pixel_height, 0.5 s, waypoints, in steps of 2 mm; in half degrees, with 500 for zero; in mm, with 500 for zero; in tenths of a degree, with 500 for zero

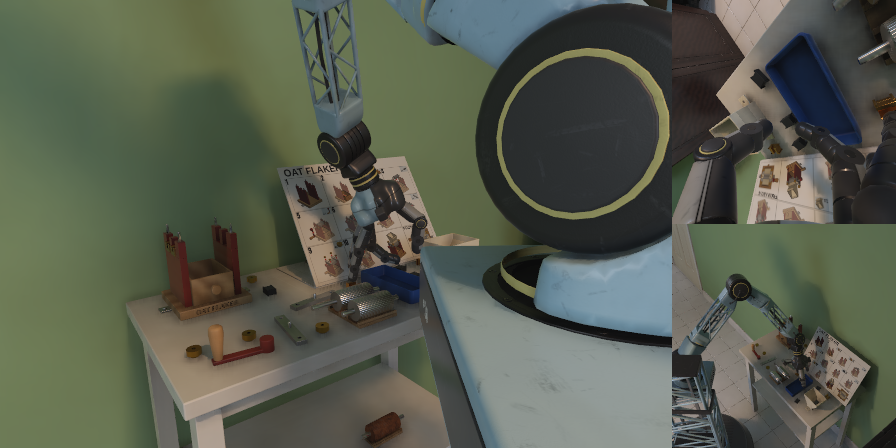R 141 272 928, 45 88 15, -89 44 10, 30, tips 0 -28 176, 30 124 157, 0 26 178, -30 124 157. Base. Camera 1155, -1 22 98, 100 4 0

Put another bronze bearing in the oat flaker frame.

R403252439500500500501t500500500i500499500m500500500r500500500 B500500500
